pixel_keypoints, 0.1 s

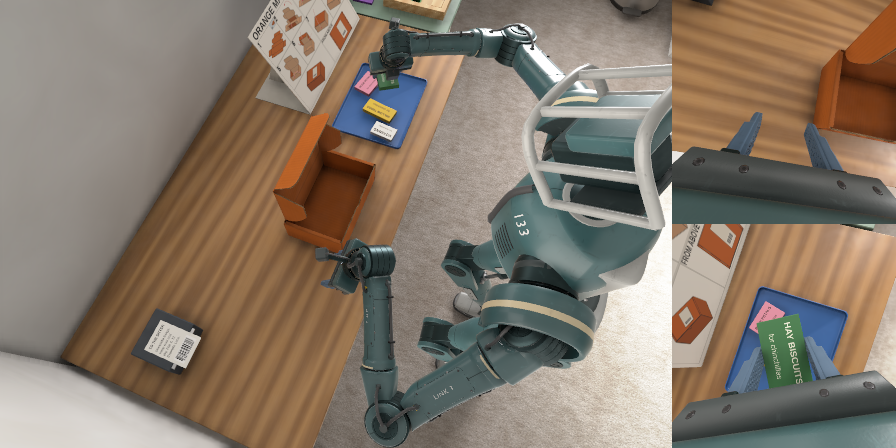R 142 -432 1316, -1 -3 100, 99 -16 1, 56. L -9 109 1084, -41 18 89, 38 -86 35, 60. Base. Camera 1171, -6 -40 -91

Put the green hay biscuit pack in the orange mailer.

R554259496534287493555275498 L518560500 B500500500
